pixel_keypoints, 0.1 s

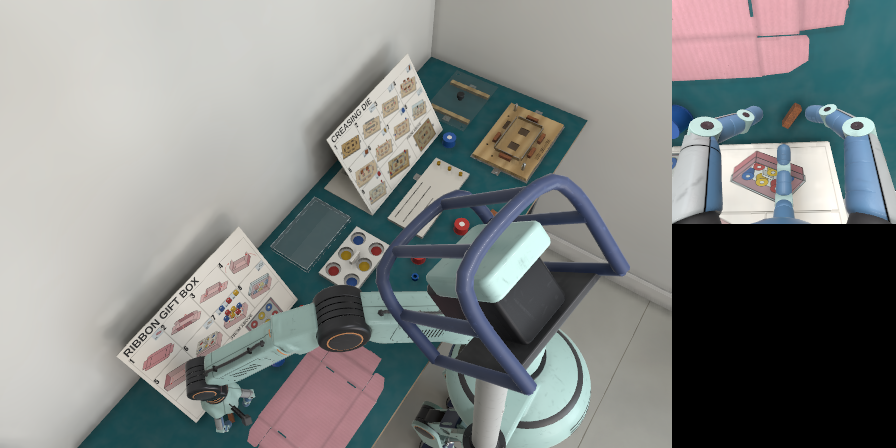R -261 460 1381, 8 53 84, -93 34 -13, 56, tips 0 -36 147, 32 18 147, -31 18 147. Base. Camera 1443, -8 -54 -84

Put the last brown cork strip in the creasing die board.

R384754504412764504380783504t500500500i500500500m500500500
